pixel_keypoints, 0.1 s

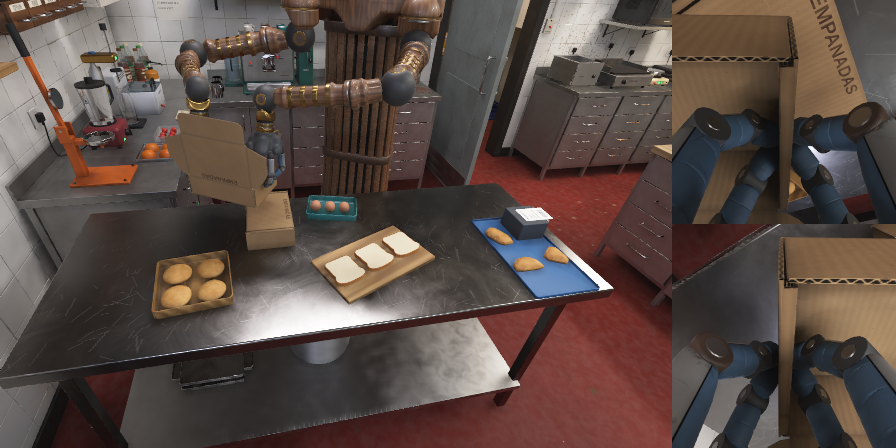R -490 -197 1327, -10 90 42, 49 41 -77, 9, tips 0 -16 177, 15 2 177, 3 13 178, -13 -3 177. L -252 -146 1275, -10 90 42, 87 -13 48, 12, tips 0 18 174, 15 -1 173, 1 -14 173, -15 2 174. Base. Camera 1723, 4 -81 -59

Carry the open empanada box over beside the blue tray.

R364369500365418497367419503t503517489i476485483m484474481r521516485 L428387500430436498426437502t500491495i487512491m489512492r518487488 B467556497
